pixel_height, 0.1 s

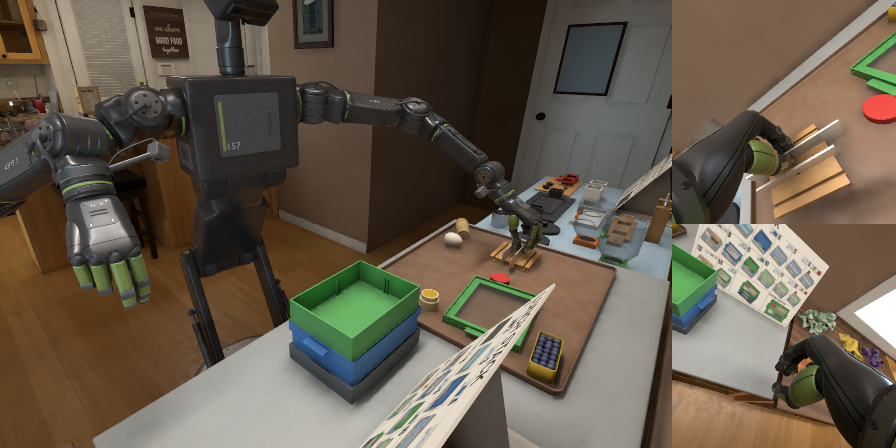R -287 297 438, -3 100 5, 60 6 -80, 16, tips 15 31 124, 24 62 125, 6 63 125, -10 40 66, -21 39 60. L 522 465 911, 10 99 -9, -73 13 67, 0, tips 15 -39 125, 24 -54 126, 6 -54 126, -10 -40 66, -21 -39 60. Base. Camera 512, 0 40 92, 100 0 0

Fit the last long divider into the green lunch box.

R132291215500500500501i499500500m500500500r500500500l501500500 L522241060500500500499t502490496i499503498m500503497r500500498l500500500 B500500500
